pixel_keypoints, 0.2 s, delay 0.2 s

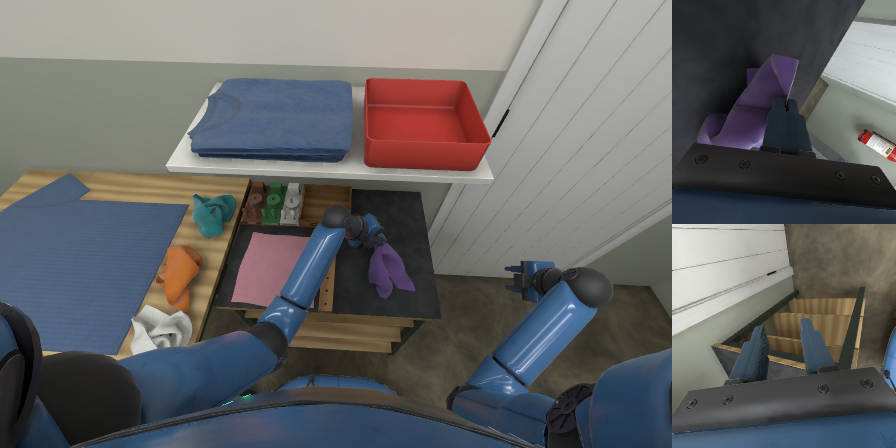R 480 148 735, 3 12 99, -4 99 -12, 38. L 136 44 827, 60 24 76, 70 -61 -36, 2. Head 3 54. Camera 794, 0 -58 -81

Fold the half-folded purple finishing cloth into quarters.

R706585500 L520499545539514547536517542 E501500
